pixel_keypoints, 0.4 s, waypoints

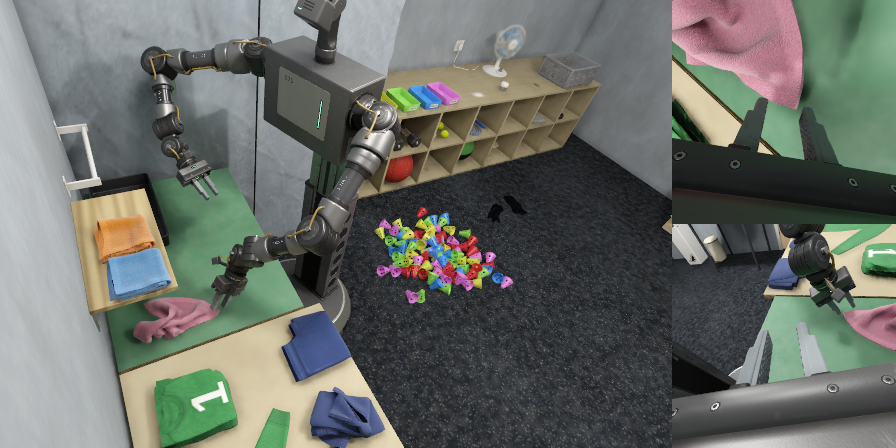R -438 -105 1486, 62 78 -6, -64 46 -61, 28. L -399 277 1451, -48 82 32, 54 -1 84, 36. Base. Camera 2058, 15 -71 -69

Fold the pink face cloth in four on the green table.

R354414500 L393585498389621506376627509 B500500500
